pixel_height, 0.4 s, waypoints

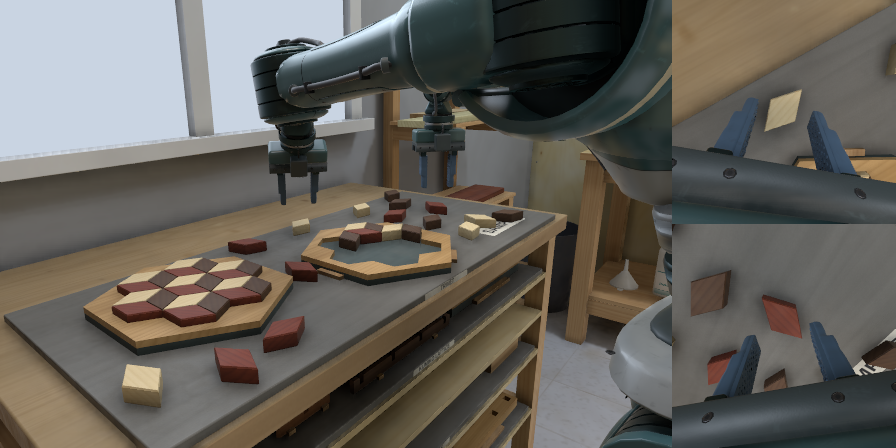R 229 230 1120, 0 100 0, 100 0 7, 51. L -82 227 985, -5 92 38, 99 1 12, 51. Base. Camera 314, -1 28 96, 100 2 0

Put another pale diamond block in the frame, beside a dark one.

R436181085 L300217041499499499500
